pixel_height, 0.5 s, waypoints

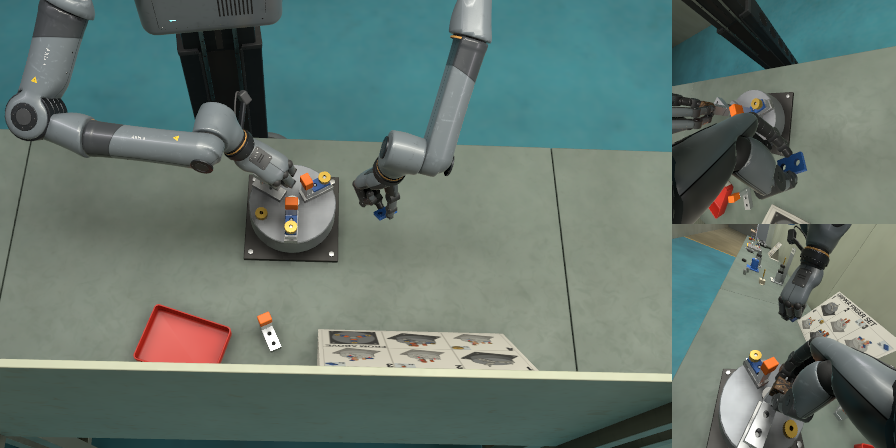R -56 1433 735, 10 98 18, 86 0 -51, 15, tips 17 29 123, 25 61 124, 6 60 124, -13 42 57. L 168 1439 657, 22 86 -46, 65 -48 -58, 10, tips 16 -27 124, 25 -63 125, 6 -45 63, -14 -43 56. Camera 1641, 4 92 40, 100 -5 0

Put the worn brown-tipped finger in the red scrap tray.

R277169218500500500486t502516495i499493498m500491496r500499500 L382208202500500500490t503485496i499514495m500500500r500500500
